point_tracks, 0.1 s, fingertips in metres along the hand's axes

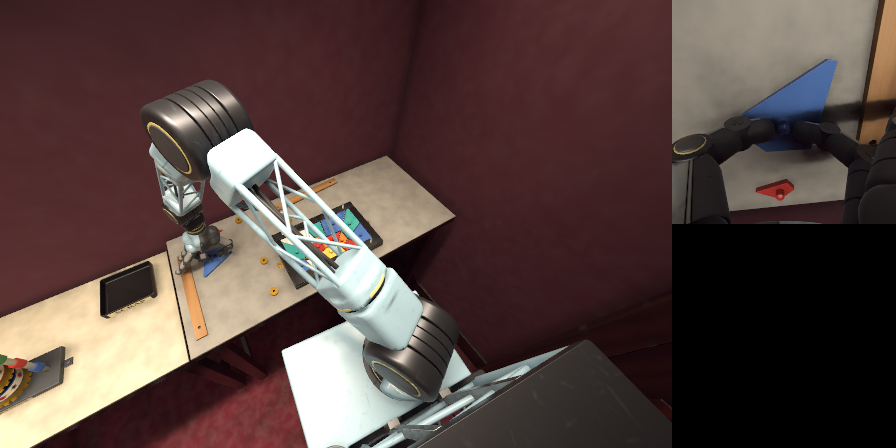R -465 125 975, -3 62 78, -93 26 -24, 19, tips 0 -22 158, 30 122 159, 0 20 160, -30 116 165. Base. Head -24 52. Camera 1705, 0 -62 -79
0: (201.9, 237.3, 0.881)
1: (219.0, 254.1, 0.979)
2: (208.3, 257.0, 0.970)
3 thumb: (0.000, -0.022, 0.158)
4 index: (0.030, 0.122, 0.159)
5 middle: (0.000, 0.020, 0.160)
6 ring: (-0.030, 0.116, 0.165)
base: (0.000, 0.000, 0.000)
head: (-0.412, 0.905)

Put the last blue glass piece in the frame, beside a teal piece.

0: (201.9, 237.4, 0.881)
1: (218.1, 254.4, 0.979)
2: (209.3, 256.8, 0.971)
3 thumb: (0.000, -0.017, 0.158)
4 index: (0.030, 0.125, 0.156)
5 middle: (0.000, 0.015, 0.160)
6 ring: (-0.030, 0.125, 0.157)
